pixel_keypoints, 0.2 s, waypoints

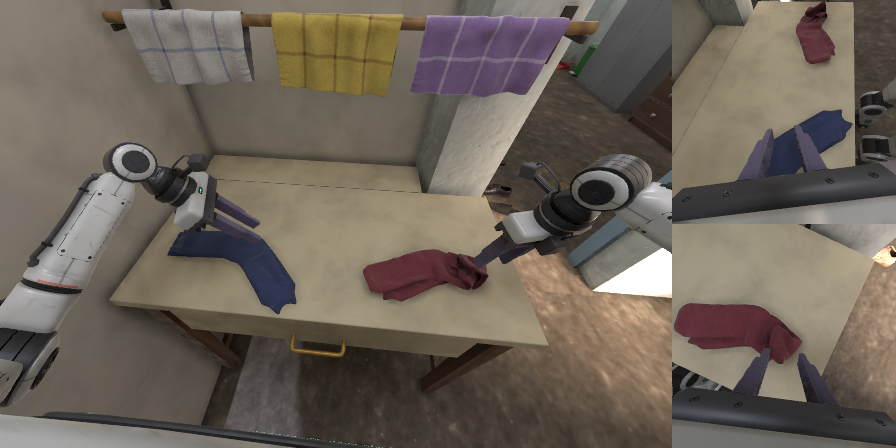R 345 77 556, -6 51 86, 98 -12 14, 51. L -196 15 597, 55 44 71, 24 73 -64, 38. Base. Head 6 49. Camera 1339, 0 -66 -75

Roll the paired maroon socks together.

R696503516641549504671547504 L371471500 B500500500
